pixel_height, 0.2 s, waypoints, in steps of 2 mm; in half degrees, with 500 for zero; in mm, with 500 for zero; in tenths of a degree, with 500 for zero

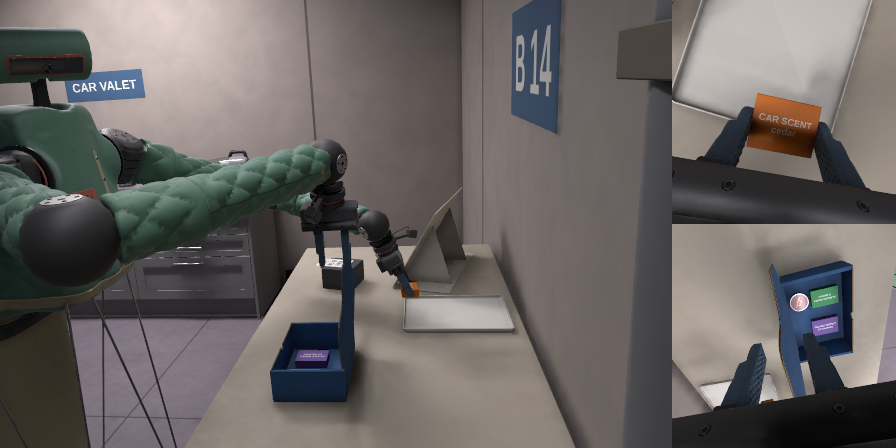R -28 360 1093, 2 99 14, -99 0 12, 38. L 169 592 1504, 43 90 -1, -4 1 -100, 59. Base. Camera 1497, -2 25 97, 100 7 0

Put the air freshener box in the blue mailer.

R333258569 L388286455500501501498
